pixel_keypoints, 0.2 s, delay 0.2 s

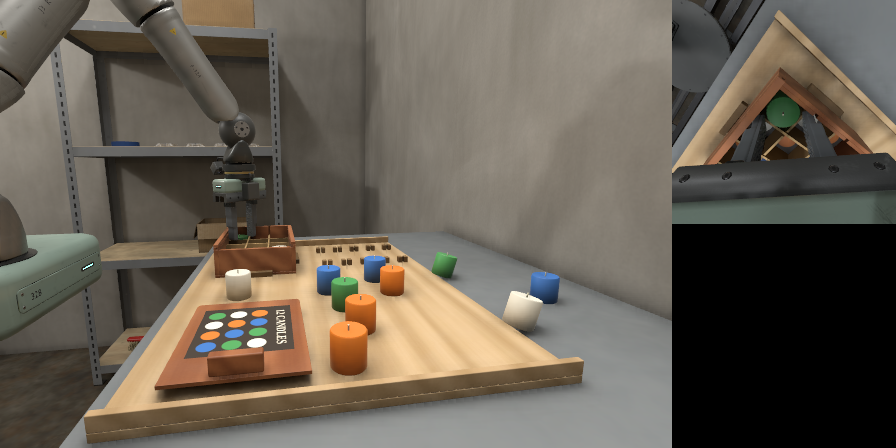R -210 19 802, 1 99 17, 58 -14 80, 41. Base. Camera 1013, -1 -99 -16

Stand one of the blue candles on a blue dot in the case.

R405412485396496485418490486 B500500500
